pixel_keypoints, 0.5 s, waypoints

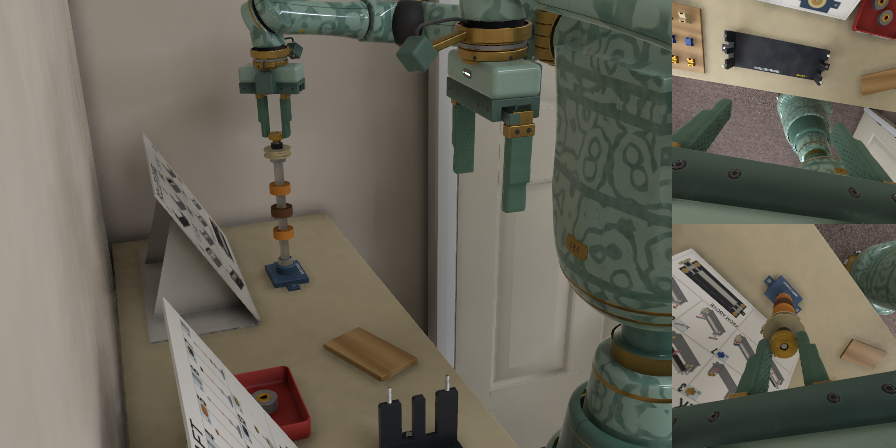R -111 -174 1438, 5 92 38, 97 5 -25, 29. L 150 -45 770, 4 93 38, -24 -36 90, 110. Base. Camera 671, -4 -93 -37

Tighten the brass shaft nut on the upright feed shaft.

R434263500438356509441364491 L654250500 B500500500
